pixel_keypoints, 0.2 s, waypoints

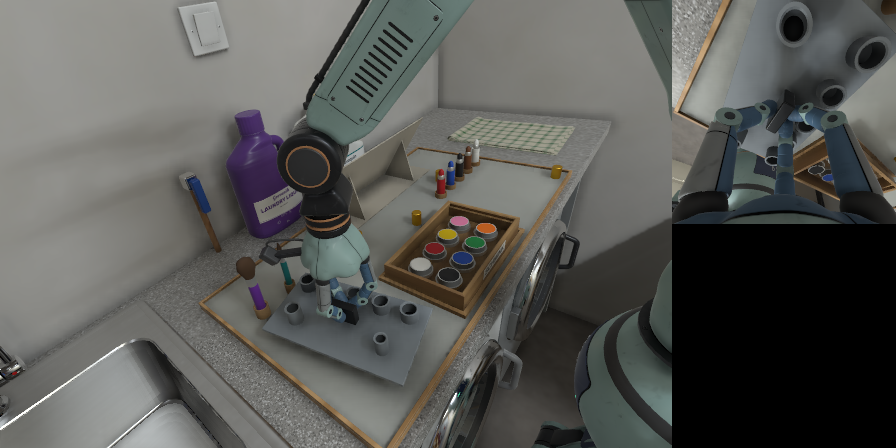R 14 126 541, 15 83 54, 47 -54 69, 9, tips 0 -17 147, 7 7 144, -8 7 144. Base. Camera 475, -15 -82 -55

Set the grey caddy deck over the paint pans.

R509496502517598506521585497t500518491i501488497m499489497
